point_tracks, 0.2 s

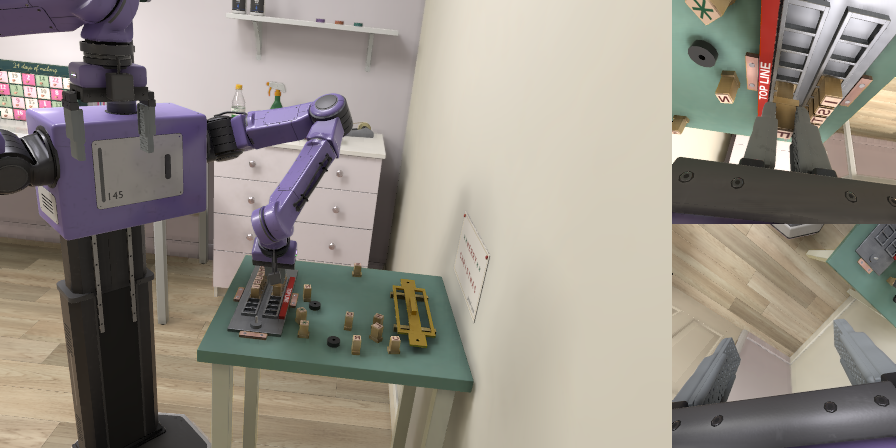R -341 -118 771, -10 92 37, 70 -20 68, 94. L -143 124 1207, -6 61 79, -99 -11 1, 18. Base. Camera 666, 10 -92 -38
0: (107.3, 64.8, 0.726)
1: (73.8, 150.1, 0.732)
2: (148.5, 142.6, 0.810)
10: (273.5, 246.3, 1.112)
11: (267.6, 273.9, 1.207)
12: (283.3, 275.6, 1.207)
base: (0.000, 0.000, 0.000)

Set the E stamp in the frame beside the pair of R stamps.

0: (106.9, 64.9, 0.725)
1: (73.5, 150.2, 0.731)
2: (148.2, 142.7, 0.809)
10: (273.1, 249.9, 1.109)
11: (271.1, 276.5, 1.206)
12: (279.4, 277.4, 1.206)
